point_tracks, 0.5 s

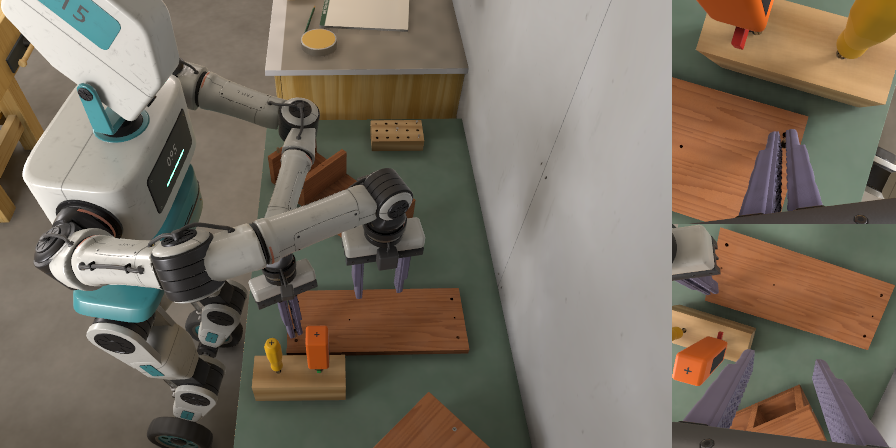R 78 116 1050, 1 62 79, 99 -14 10, 64. L -91 230 1249, 11 78 62, -90 34 -26, 6. Base. Camera 1180, -1 -62 -78
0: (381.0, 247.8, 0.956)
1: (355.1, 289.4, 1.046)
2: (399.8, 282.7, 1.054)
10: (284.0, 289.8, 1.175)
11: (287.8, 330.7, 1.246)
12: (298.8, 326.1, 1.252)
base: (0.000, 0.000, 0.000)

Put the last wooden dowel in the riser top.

0: (380.8, 247.6, 0.956)
1: (355.0, 289.2, 1.046)
2: (399.6, 282.5, 1.054)
10: (285.7, 295.7, 1.180)
11: (290.8, 335.8, 1.252)
12: (299.2, 332.2, 1.257)
